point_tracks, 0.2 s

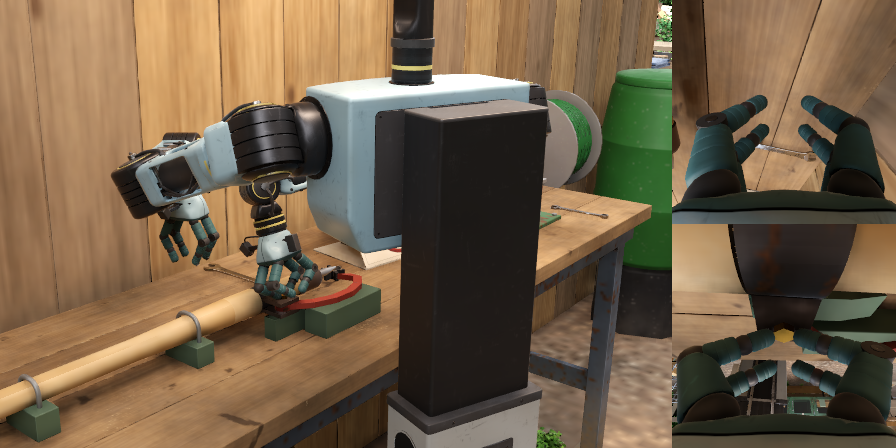R -82 144 1585, 27 96 9, 60 -24 77, 15, tips 18 -15 109, 19 16 109, -19 15 109, -19 -16 109. L -299 62 1731, 2 95 30, -91 -11 39, 34, tips 19 25 131, 19 -25 131, -19 -25 131, -19 25 131. Base. Camera 681, 0 -96 -30
0: (273.6, 238.4, 1.574)
1: (285.4, 302.5, 1.571)
2: (297.3, 296.7, 1.598)
3: (0.018, -0.015, 0.109)
4: (0.019, 0.016, 0.109)
5: (-0.019, 0.015, 0.109)
6: (-0.019, -0.016, 0.109)
10: (185.0, 197.1, 1.695)
11: (178.1, 251.8, 1.741)
12: (200.4, 255.0, 1.720)
13: (0.019, 0.025, 0.131)
14: (0.019, -0.025, 0.131)
15: (-0.019, -0.025, 0.131)
16: (-0.019, 0.025, 0.131)
base: (0.000, 0.000, 0.000)

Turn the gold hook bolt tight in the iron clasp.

0: (274.8, 238.4, 1.576)
1: (285.6, 302.0, 1.575)
2: (293.9, 299.3, 1.588)
3: (0.018, -0.007, 0.103)
4: (0.019, 0.004, 0.100)
5: (-0.019, 0.004, 0.101)
6: (-0.019, -0.004, 0.100)
10: (184.9, 197.1, 1.695)
11: (178.0, 251.8, 1.741)
12: (200.4, 255.0, 1.720)
13: (0.019, 0.026, 0.131)
14: (0.019, -0.026, 0.131)
